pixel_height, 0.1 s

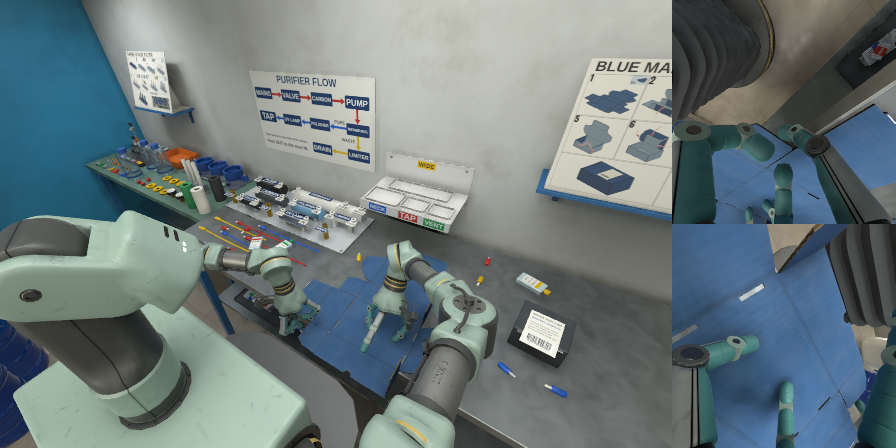R 66 761 492, -27 88 -39, -96 -25 12, 116, tips 0 -40 142, 97 56 127, -38 25 143. L -167 773 549, 14 98 -10, -57 16 81, 10, tips 0 0 147, 17 -10 108, -16 -10 108. Base. Camera 784, -5 59 80, 100 8 0

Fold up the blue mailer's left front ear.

R379340009497500500509t500500502i500500500m484497502 L304329000499499499501t500500500i500501500m500500500 B500500500
